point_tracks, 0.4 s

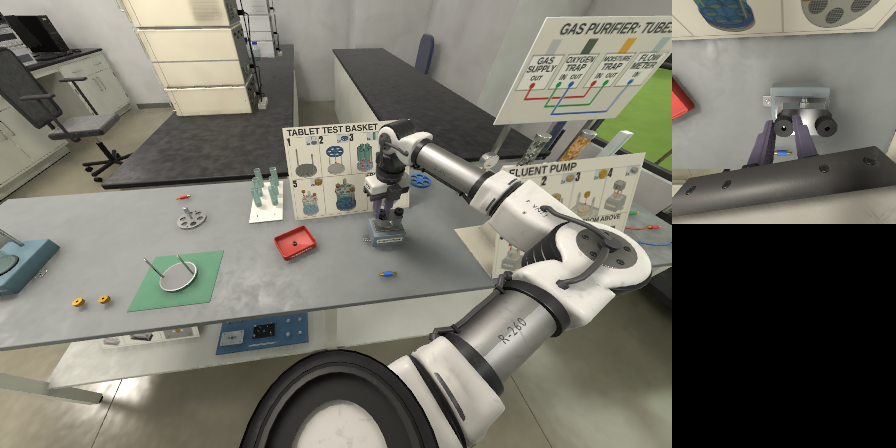R 132 -34 652, 0 69 72, 93 -25 25, 25. Base. Camera 558, 0 -70 -72
0: (387.5, 176.3, 0.565)
1: (373.7, 213.0, 0.646)
2: (387.2, 209.3, 0.657)
base: (0.000, 0.000, 0.000)

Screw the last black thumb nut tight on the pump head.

0: (387.3, 176.1, 0.566)
1: (377.4, 209.6, 0.657)
2: (383.6, 212.3, 0.648)
